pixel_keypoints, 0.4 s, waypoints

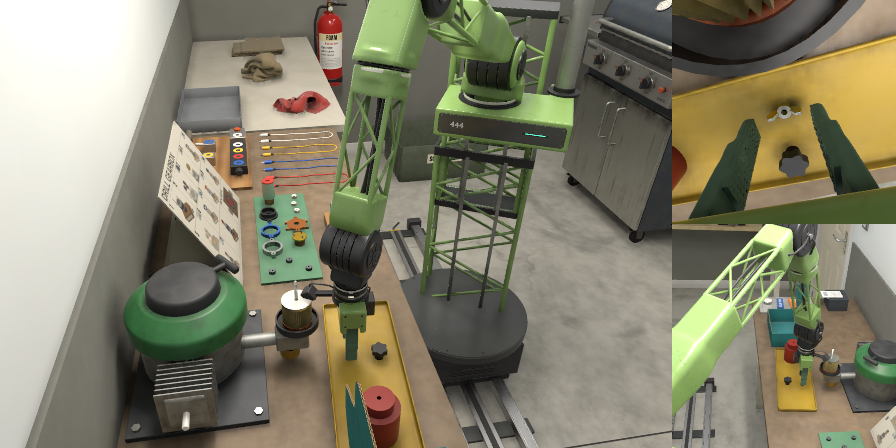R 28 246 1112, 0 84 54, -8 -54 84, 50. Base. Camera 842, 0 -84 -54

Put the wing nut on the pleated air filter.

R513628513 B500500500
